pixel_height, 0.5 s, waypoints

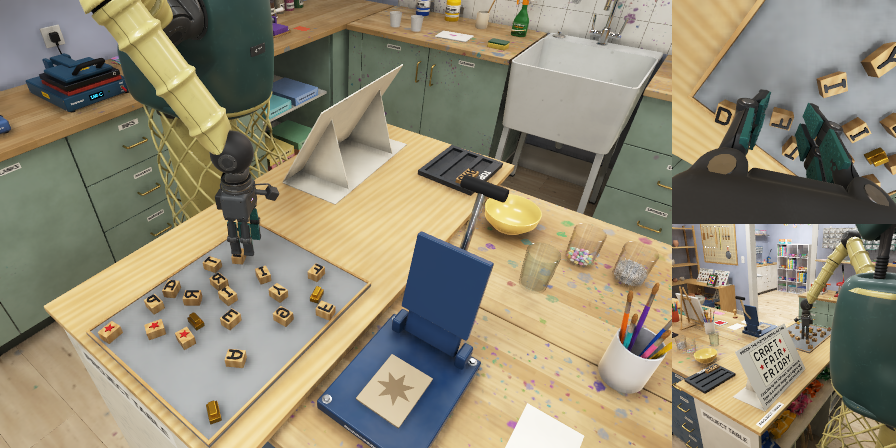R -209 701 829, 0 100 0, -14 0 -99, 46. Base. Camera 770, 0 62 79, 100 0 0

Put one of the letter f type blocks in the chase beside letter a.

R242240066500500501500 B500500500
